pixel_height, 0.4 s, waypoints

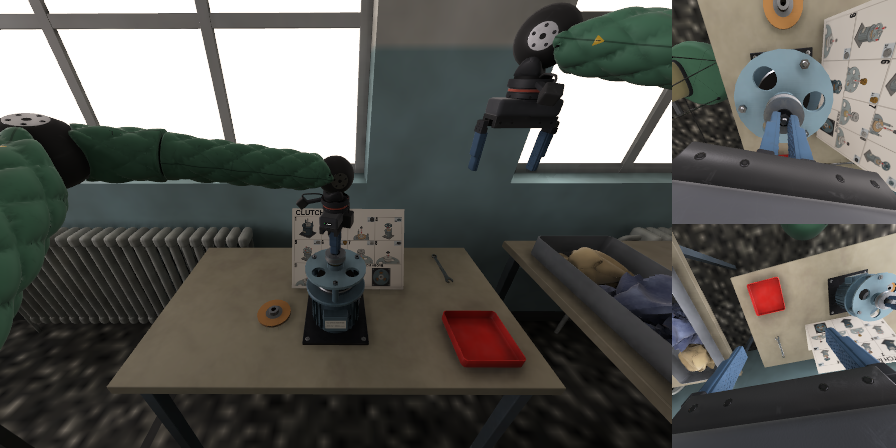R 342 159 508, 0 100 0, -100 0 0, 110. L -2 410 567, 0 100 1, 31 -1 95, 12. Base. Head 0 30. Camera 700, 0 51 86, 100 0 0

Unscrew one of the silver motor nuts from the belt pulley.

R502163541500500500500 L334246290500398500488 B500500500 E499500
